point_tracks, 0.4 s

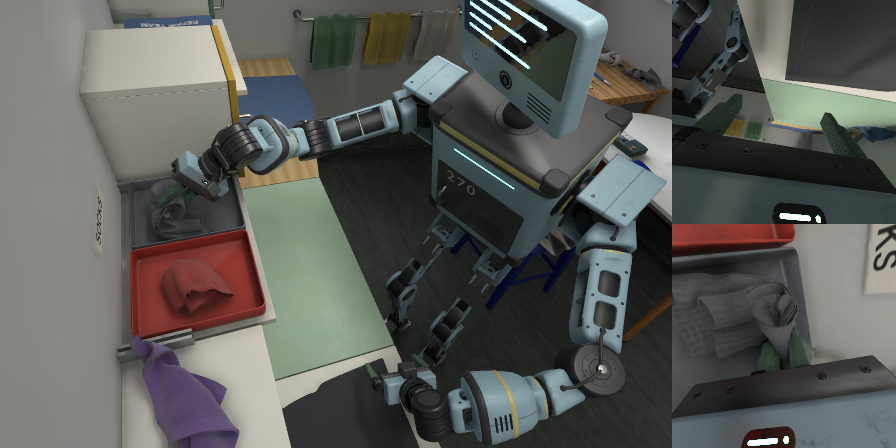R -360 -45 866, -80 55 25, -52 -41 -75, 13. L 135 338 967, -23 -12 97, -97 10 -22, 110. Base. Camera 1012, 10 -65 -75
0: (207.9, 170.0, 0.836)
1: (174.2, 205.7, 0.879)
2: (161.5, 198.9, 0.854)
10: (411.7, 389.6, 0.851)
11: (365.3, 368.4, 0.953)
12: (416.1, 358.7, 0.981)
base: (0.000, 0.000, 0.000)

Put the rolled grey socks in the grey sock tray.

0: (217.0, 169.5, 0.842)
1: (182.7, 204.7, 0.884)
2: (172.2, 199.1, 0.863)
